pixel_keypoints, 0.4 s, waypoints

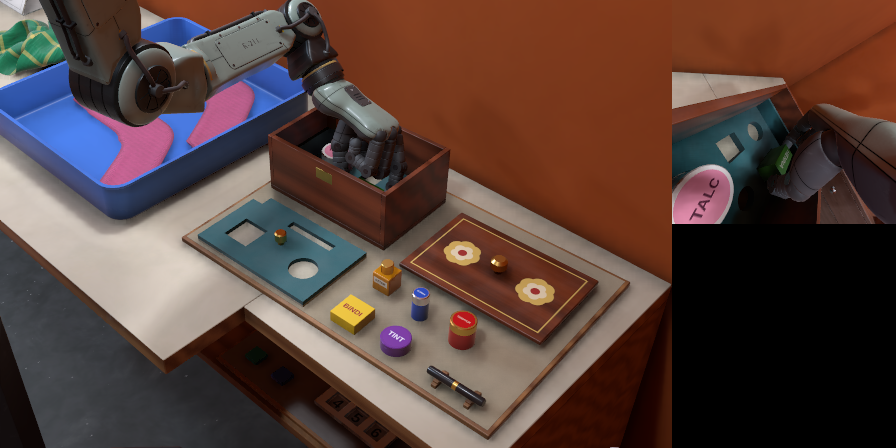R 46 -55 1359, -4 95 32, 89 18 -42, 32, tips 20 22 149, 20 92 150, 8 53 76, -13 51 68. Camera 891, 0 -77 -64

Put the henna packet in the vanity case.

R532334504518447501540453506t501511499i501490499m500500500r500500500
